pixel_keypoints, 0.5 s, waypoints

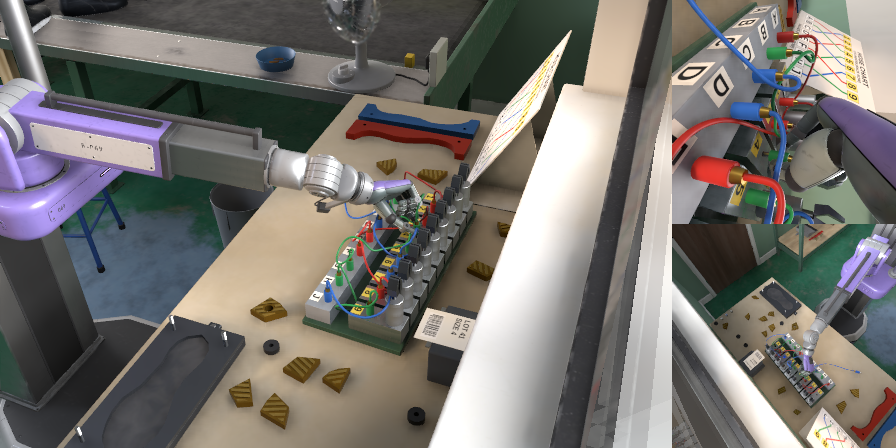R 159 4 1438, 63 77 10, 58 -56 59, 0, tips 14 36 123, 16 60 122, 7 33 73, -8 30 66, -17 31 58. Base. Camera 962, -4 -79 -61

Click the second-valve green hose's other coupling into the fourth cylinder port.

R541436501t502511496i501492498m500500499r499500498l501499500 B500500500
